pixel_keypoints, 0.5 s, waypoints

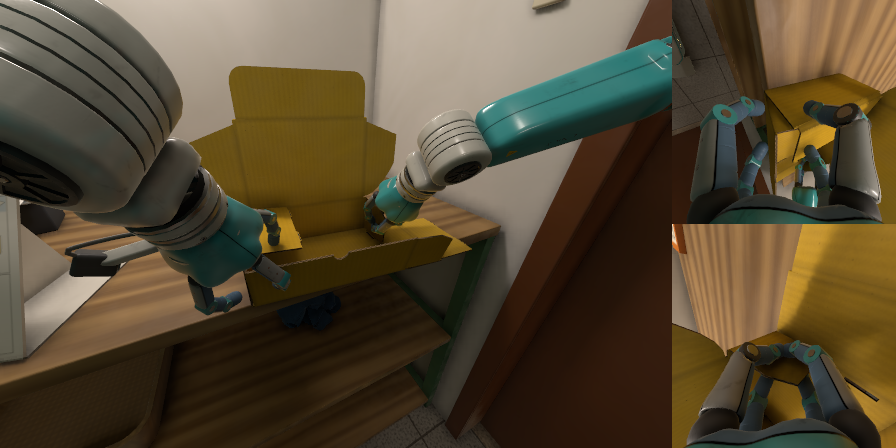R 84 -6 465, -28 40 87, -29 83 -48, 3, tips 0 -7 121, 5 0 122, 0 10 123, -7 0 122. L -104 56 280, 5 49 87, -90 -35 25, 60, tips 0 37 123, 36 0 123, 0 -37 123, -44 0 123. Base. Head -16 28. Camera 1102, 0 -89 -46

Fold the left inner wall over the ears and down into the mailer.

R571459514540499506539509512t500520486i471495475m500470475r530500475 L365480590392535557443572557t500501501i501500501m500497500r510500500 B500500500
